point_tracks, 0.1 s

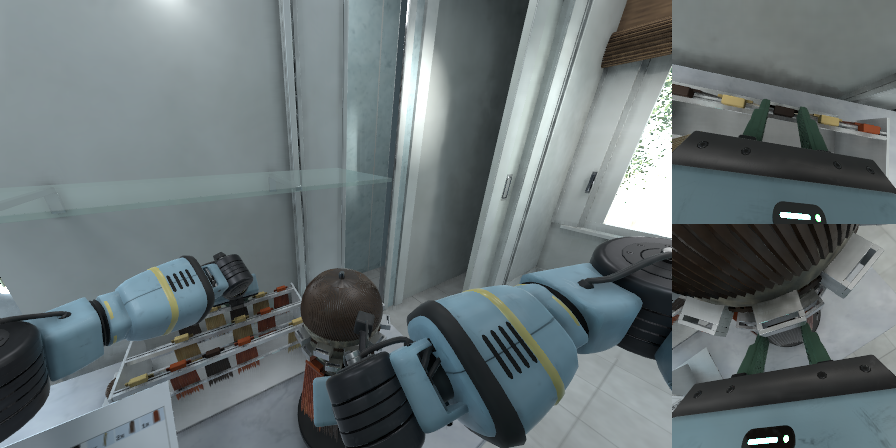R 21 281 379, -6 55 83, 99 -5 10, 46. L -293 222 659, -30 53 80, 88 -17 44, 39. Base. Camera 596, 0 -94 -34
0: (357.4, 395.5, 0.279)
1: (327.8, 391.2, 0.376)
2: (366.1, 386.5, 0.383)
10: (233.1, 286.3, 0.563)
11: (246.1, 295.5, 0.672)
12: (224.5, 301.8, 0.645)
base: (0.000, 0.000, 0.000)

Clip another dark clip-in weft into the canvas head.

0: (357.3, 396.6, 0.280)
1: (331.4, 391.6, 0.377)
2: (362.6, 387.7, 0.383)
10: (233.3, 286.1, 0.564)
11: (241.9, 296.5, 0.667)
12: (229.2, 300.2, 0.652)
